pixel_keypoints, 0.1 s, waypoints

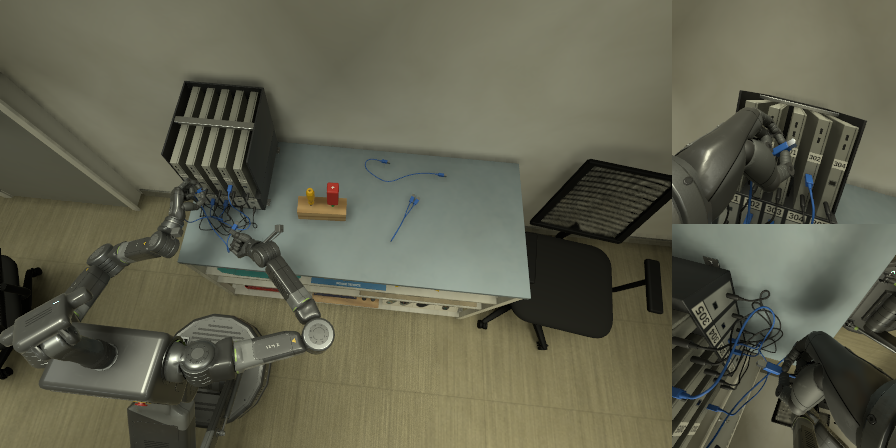R -382 28 1293, -84 -51 19, -4 41 91, 0, tips 16 38 106, 19 52 108, 7 45 64, -11 42 57, -22 41 52. L -442 -119 1202, 66 -46 59, 42 88 21, 2, tips 17 -34 107, 19 -56 107, 6 -46 62, -10 -43 55, -22 -42 51. Base. Camera 1354, 1 -36 -93

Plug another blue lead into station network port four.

R422534498394509498395512498t503512493i503489492m500500500r500501500l500500500 L334468500368448499367443500t500495498i501506496m500500500r500501500l501502502 B501500500
